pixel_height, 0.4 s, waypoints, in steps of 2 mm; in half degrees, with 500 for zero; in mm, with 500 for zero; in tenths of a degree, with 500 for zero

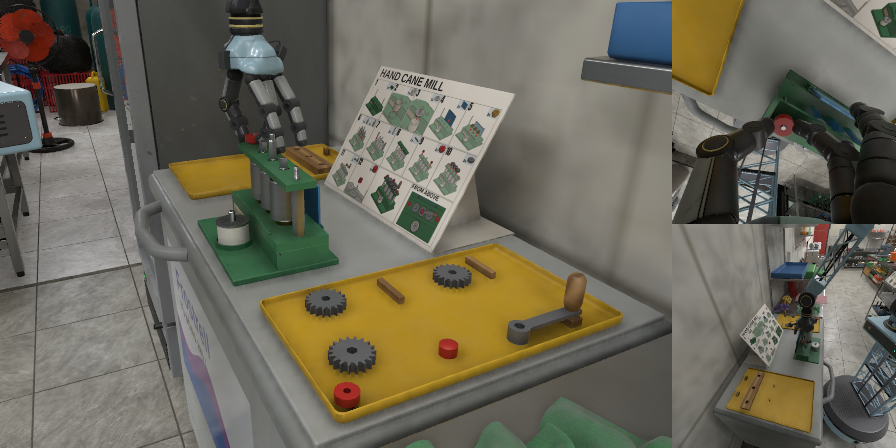R -159 247 1019, -1 100 -1, 80 0 -60, 21, tips 0 -24 175, 30 94 176, 0 20 177, -30 95 176. Base. Camera 1286, 0 39 92, 100 0 0

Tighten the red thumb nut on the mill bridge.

R252130520500499500503t500499500i500500500m500501501r500500500
